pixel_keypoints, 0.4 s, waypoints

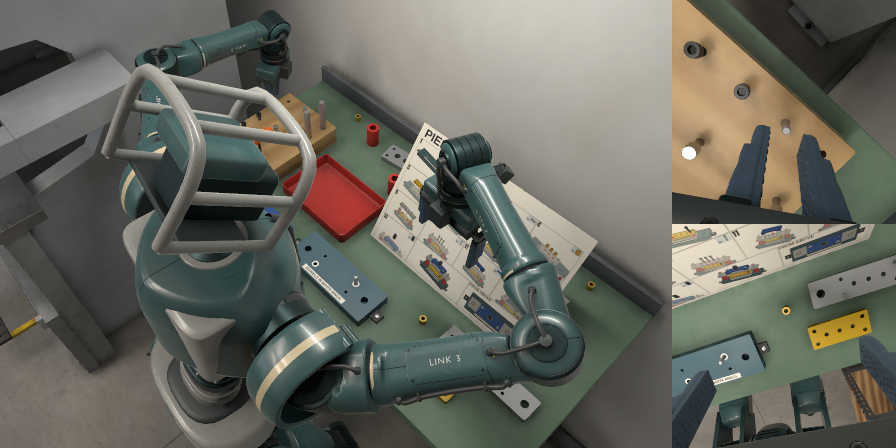R 197 24 1065, 2 60 80, 59 63 -49, 110. L -165 -337 1571, -11 56 82, 31 -76 57, 23. Base. Camera 1160, -2 -60 -80

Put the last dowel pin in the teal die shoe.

R619454500 L438268522439312520434328521
